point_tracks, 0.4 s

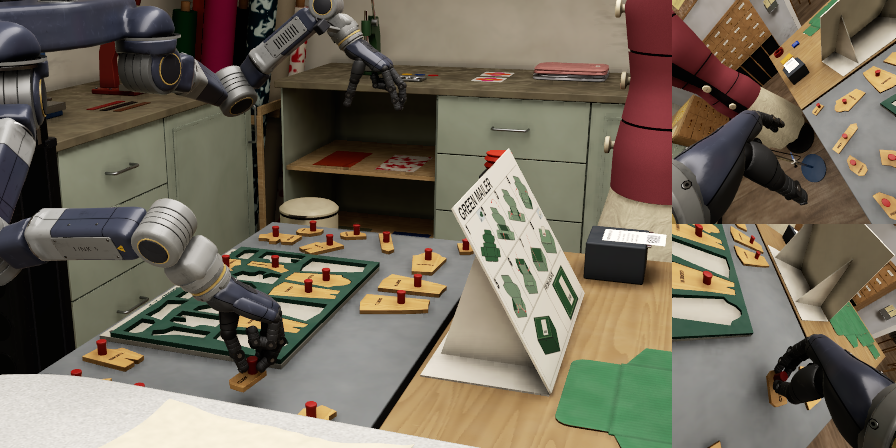R -118 192 1280, 1 96 28, 91 -13 39, 8, tips 15 35 125, 24 58 125, 7 58 126, -10 40 63, -21 39 57. L 81 -265 2003, 1 96 29, -93 -10 34, 96, tips 15 12 123, 23 -106 124, 6 -106 125, -10 -40 66, -21 -39 60. Base. Camera 612, -1 -96 -29
0: (247.3, 279.3, 1.246)
1: (241.3, 361.9, 1.274)
2: (260.1, 358.3, 1.285)
3: (0.015, 0.035, 0.125)
4: (0.024, 0.058, 0.125)
5: (0.007, 0.058, 0.126)
6: (-0.010, 0.040, 0.063)
7: (-0.021, 0.039, 0.057)
10: (372.3, 46.7, 1.968)
11: (347.2, 100.8, 2.023)
12: (397.4, 103.5, 1.983)
13: (0.015, 0.012, 0.123)
14: (0.023, -0.106, 0.124)
15: (0.006, -0.106, 0.125)
16: (-0.010, -0.040, 0.066)
17: (-0.021, -0.039, 0.060)
base: (0.000, 0.000, 0.000)

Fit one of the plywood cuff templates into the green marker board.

0: (246.5, 241.7, 1.362)
1: (243.6, 317.7, 1.392)
2: (255.9, 315.4, 1.400)
3: (0.015, 0.038, 0.124)
4: (0.024, 0.056, 0.125)
5: (0.006, 0.055, 0.125)
6: (-0.010, 0.041, 0.063)
7: (-0.021, 0.039, 0.056)
10: (372.5, 46.8, 1.969)
11: (347.4, 100.9, 2.023)
12: (397.5, 103.6, 1.983)
17: (-0.021, -0.040, 0.061)
